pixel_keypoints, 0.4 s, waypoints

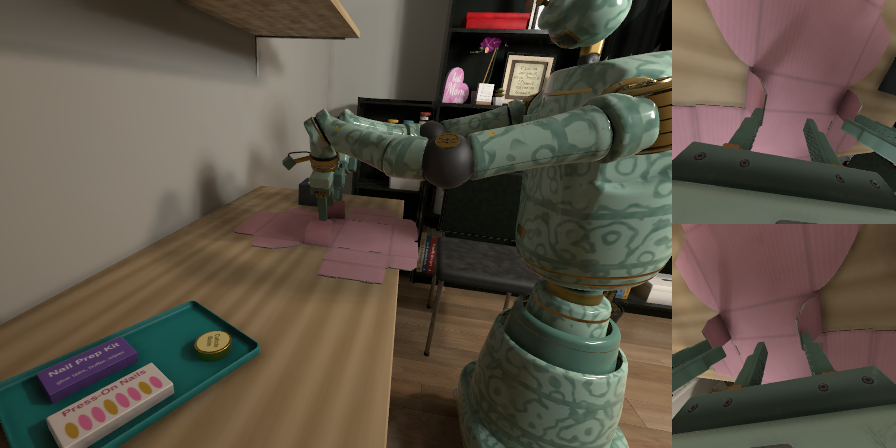R 4 -83 1016, -12 99 1, 18 1 98, 49. L -25 -40 883, 1 79 62, 21 -61 77, 58. Base. Camera 1109, 5 -94 -34

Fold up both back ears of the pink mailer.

R503421514495475488499484496 L487446526494482531488510550 B500500500
